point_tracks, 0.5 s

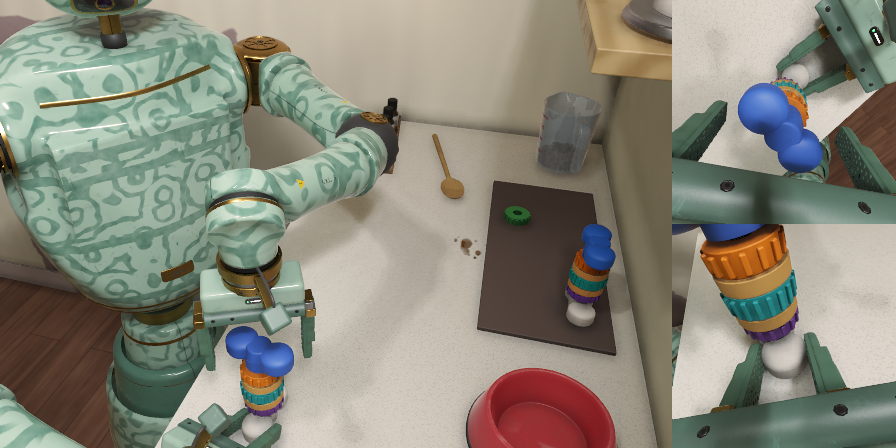R -102 261 755, 43 -12 90, 88 27 -39, 39. L -93 155 712, -1 81 58, -98 10 -15, 106. Base. Camera 667, 0 -82 -58
0: (195.9, 472.0, 0.647)
1: (236.9, 416.4, 0.766)
2: (275.1, 435.0, 0.743)
10: (250.4, 276.0, 0.642)
11: (205.5, 357.8, 0.703)
12: (309.3, 344.2, 0.721)
base: (0.000, 0.000, 0.000)

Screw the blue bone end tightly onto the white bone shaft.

0: (195.7, 471.9, 0.647)
1: (249.2, 422.2, 0.758)
2: (262.1, 428.5, 0.751)
10: (250.3, 275.6, 0.641)
11: (241.5, 392.2, 0.661)
12: (271.9, 314.6, 0.762)
